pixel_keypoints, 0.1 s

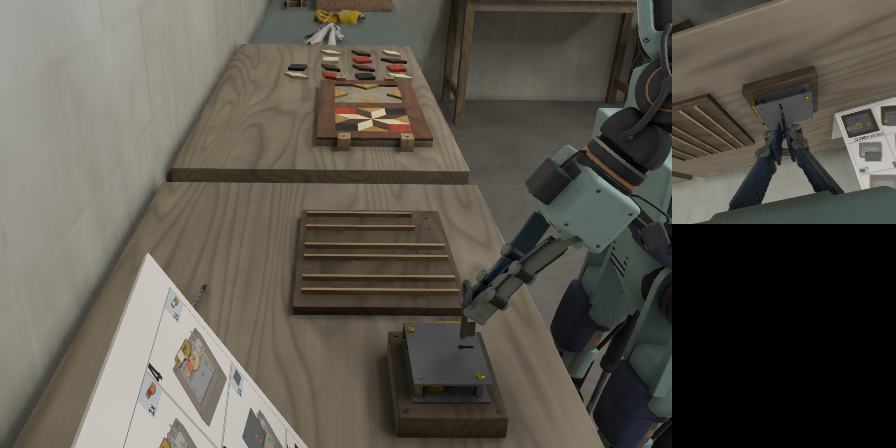R 159 84 720, -57 73 38, 1 47 -89, 8. Base. Camera 520, 1 -89 -46

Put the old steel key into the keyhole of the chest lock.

R720496501642608497647623506 B500500500
